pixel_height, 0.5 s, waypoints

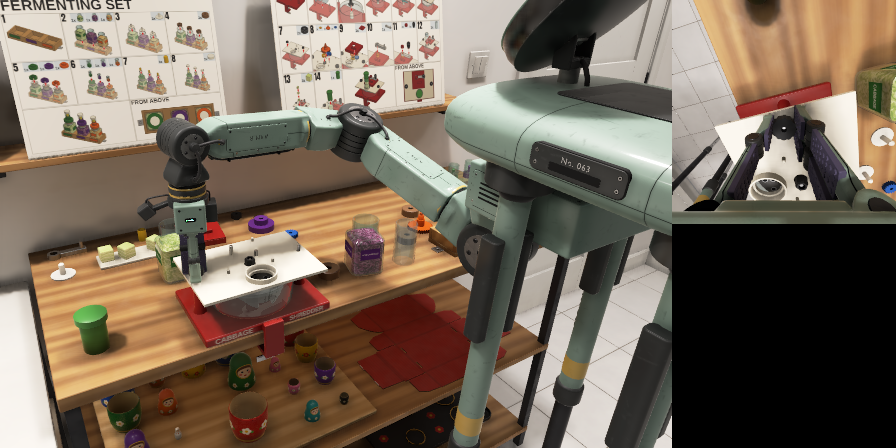R -248 519 855, -1 100 0, -28 0 96, 25. Base. Camera 632, 1 44 90, 100 -3 0

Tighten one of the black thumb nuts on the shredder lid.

R195269113499607499476 B500500500
